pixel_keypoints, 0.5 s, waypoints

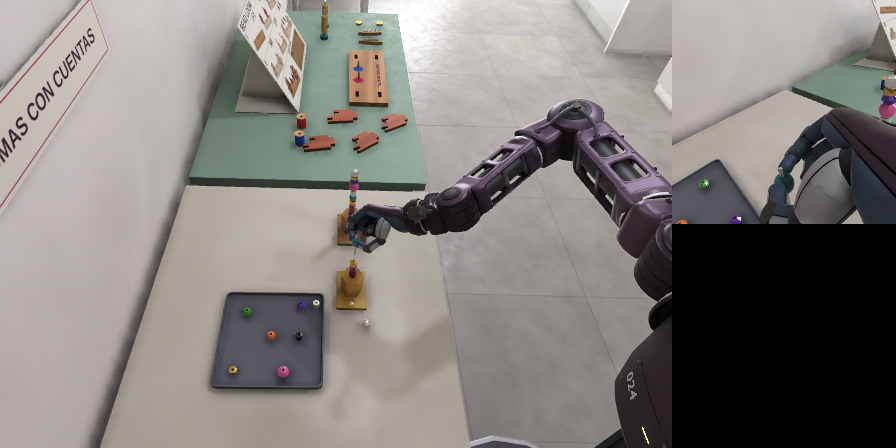R 31 36 871, -66 72 21, -52 -64 56, 5, tips 15 25 90, 15 48 92, 5 38 54, -9 35 48, -18 34 44. Base. Camera 832, 3 -67 -74

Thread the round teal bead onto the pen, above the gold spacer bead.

R558471521517545521512535517t500504498i501494497m500500500r500500500l500499501
